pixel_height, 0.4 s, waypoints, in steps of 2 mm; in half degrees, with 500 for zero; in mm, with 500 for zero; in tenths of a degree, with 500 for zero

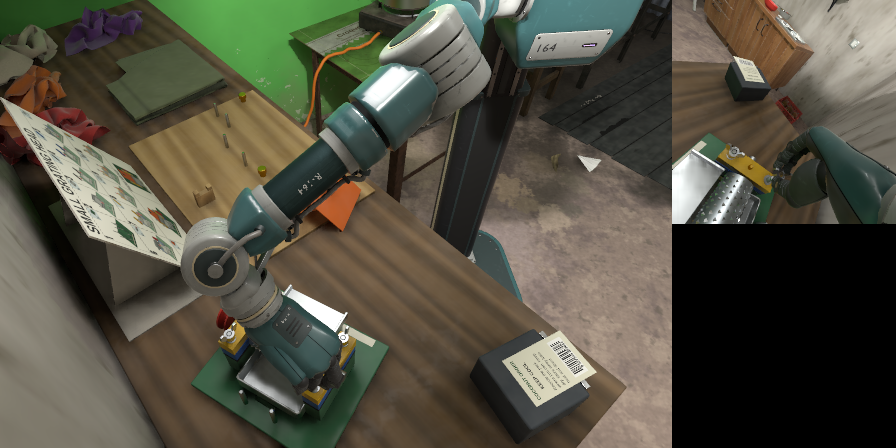R -40 603 252, 0 100 -4, 86 -2 -50, 7, tips 16 34 124, 23 55 126, 6 57 125, -10 43 56, -22 42 51. Base. Camera 1556, -1 77 64, 100 2 0

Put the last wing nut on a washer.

R313373473499503501493t501509497i499496498m500495498r500500500l500500500 B500500500
